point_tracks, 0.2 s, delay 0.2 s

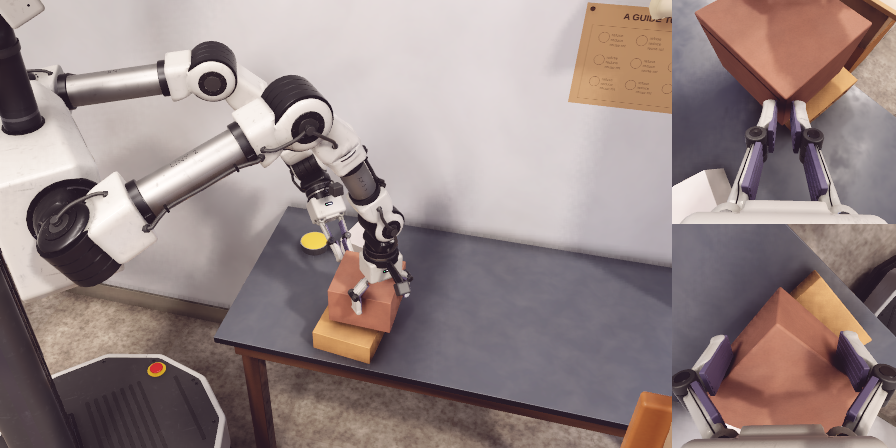R 92 161 1466, 4 78 63, -90 30 -31, 96. L 18 63 1572, 37 91 -19, -90 29 -34, 13. Camera 1170, -2 -78 -62
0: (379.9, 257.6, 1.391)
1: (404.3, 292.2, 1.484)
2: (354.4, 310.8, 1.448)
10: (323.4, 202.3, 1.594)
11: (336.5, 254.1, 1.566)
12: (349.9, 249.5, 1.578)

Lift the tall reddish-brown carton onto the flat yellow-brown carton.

0: (359.9, 264.3, 1.393)
1: (385.4, 299.6, 1.484)
2: (334.3, 316.2, 1.451)
10: (314.2, 209.1, 1.596)
11: (324.7, 261.4, 1.567)
12: (338.4, 257.3, 1.576)
